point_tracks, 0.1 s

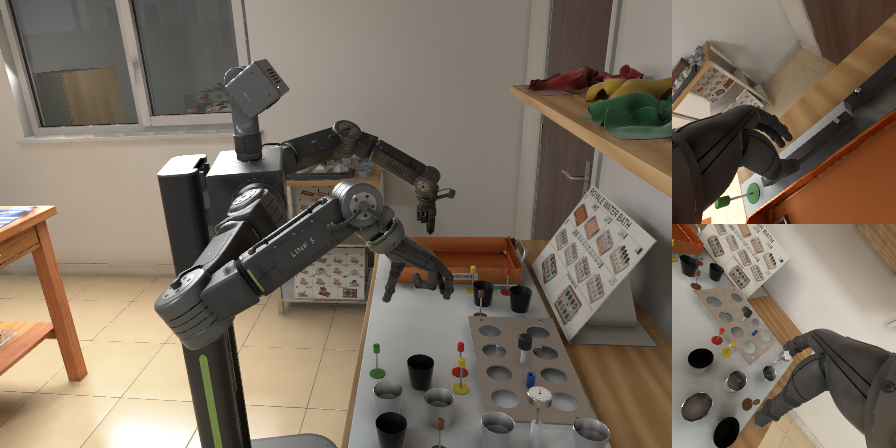R 136 119 853, 6 94 35, 99 -9 7, 81, tips 13 -11 103, 20 89 104, 5 90 105, -9 33 56, -18 33 50. L 320 21 1706, 2 99 15, -16 15 -98, 24, tips 12 -21 105, 20 -58 105, 5 -58 105, -8 -33 55, -18 -33 50. Base. Camera 709, -6 -94 -35
0: (415.2, 227.1, 0.811)
1: (386.0, 296.0, 0.850)
2: (444.4, 290.3, 0.856)
3: (0.013, -0.011, 0.103)
4: (0.020, 0.089, 0.104)
5: (0.005, 0.090, 0.105)
6: (-0.009, 0.033, 0.056)
7: (-0.018, 0.033, 0.050)
10: (429.5, 193.8, 1.688)
11: (429.6, 230.2, 1.684)
12: (429.3, 228.1, 1.727)
13: (0.012, -0.021, 0.105)
14: (0.020, -0.058, 0.105)
15: (0.005, -0.058, 0.105)
16: (-0.008, -0.033, 0.055)
17: (-0.018, -0.033, 0.050)
base: (0.000, 0.000, 0.000)

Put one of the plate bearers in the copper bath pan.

0: (415.2, 227.0, 0.811)
1: (386.0, 295.9, 0.850)
2: (444.4, 290.2, 0.857)
3: (0.013, -0.010, 0.103)
6: (-0.009, 0.034, 0.055)
7: (-0.017, 0.033, 0.051)
10: (429.5, 203.4, 1.699)
11: (429.6, 239.3, 1.699)
12: (429.4, 237.5, 1.733)
13: (0.012, -0.027, 0.105)
14: (0.020, -0.053, 0.105)
15: (0.005, -0.053, 0.105)
16: (-0.008, -0.034, 0.056)
